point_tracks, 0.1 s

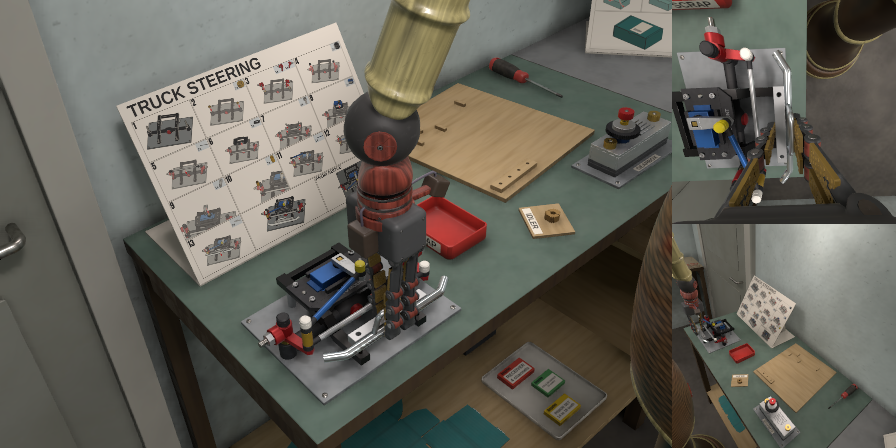R 70 115 929, 8 79 61, 63 44 -65, 25. Base. Camera 1621, -7 -79 -61
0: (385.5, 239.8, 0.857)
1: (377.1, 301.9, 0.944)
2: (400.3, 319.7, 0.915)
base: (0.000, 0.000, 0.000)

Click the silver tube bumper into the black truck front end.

0: (386.2, 241.2, 0.859)
1: (384.1, 307.9, 0.938)
2: (394.3, 315.7, 0.925)
